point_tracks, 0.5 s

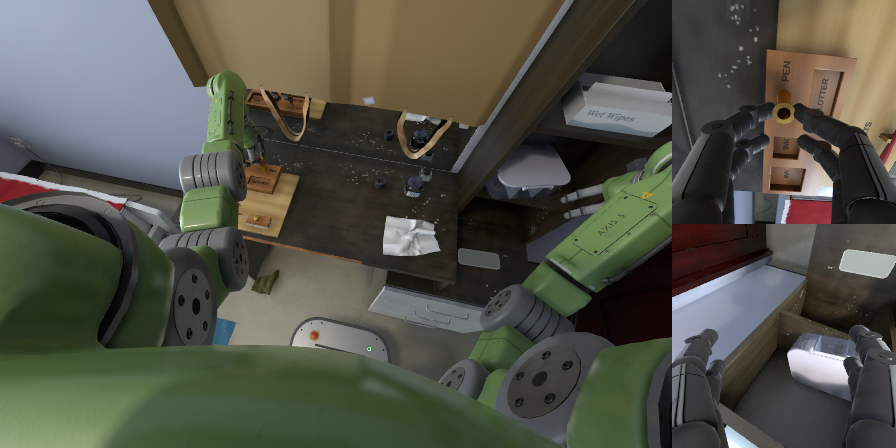R 597 -48 557, 46 11 88, -88 13 45, 126, tips 18 -74 147, 18 74 147, -18 74 147, -18 -74 147. L -275 -224 875, 0 45 89, -15 88 -45, 13, tips 18 14 147, 18 -15 147, -18 -23 146, -18 23 147. Base. Camera 772, 0 -45 -89
0: (642.7, 188.3, 0.452)
1: (659.0, 195.1, 0.525)
2: (566.7, 206.3, 0.590)
3: (0.018, -0.074, 0.147)
4: (0.018, 0.074, 0.147)
5: (-0.018, 0.074, 0.147)
6: (-0.018, -0.074, 0.147)
10: (242.9, 130.1, 0.768)
11: (252.8, 161.1, 0.868)
12: (255.6, 153.7, 0.883)
13: (0.018, 0.014, 0.147)
14: (0.018, -0.015, 0.147)
15: (-0.018, -0.023, 0.146)
16: (-0.018, 0.023, 0.147)
base: (0.000, 0.000, 0.000)

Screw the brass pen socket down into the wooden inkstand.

0: (642.8, 188.3, 0.452)
1: (659.0, 195.1, 0.524)
2: (566.7, 206.3, 0.590)
10: (248.5, 126.5, 0.775)
11: (256.0, 154.5, 0.881)
12: (261.8, 153.3, 0.883)
13: (0.018, 0.000, 0.141)
14: (0.018, 0.002, 0.141)
16: (-0.018, 0.024, 0.147)
